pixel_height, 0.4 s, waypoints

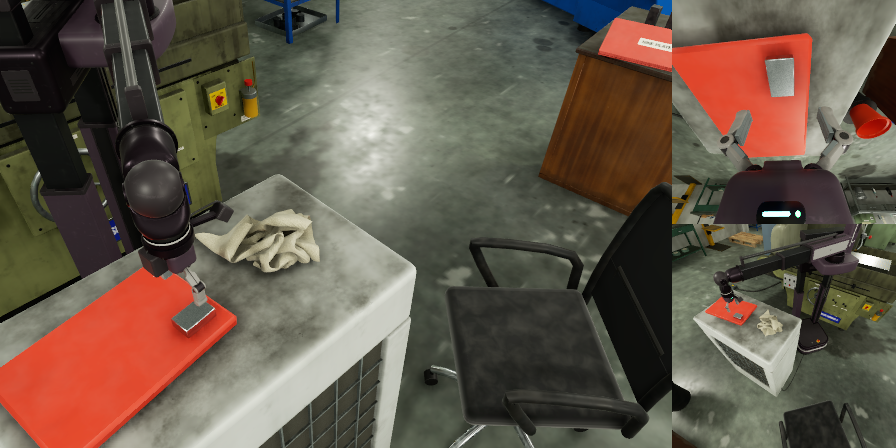R -227 619 526, 0 100 0, 77 0 -64, 70. Camera 730, 0 68 74, 100 -1 0

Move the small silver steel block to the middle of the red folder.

R191318033500500500500
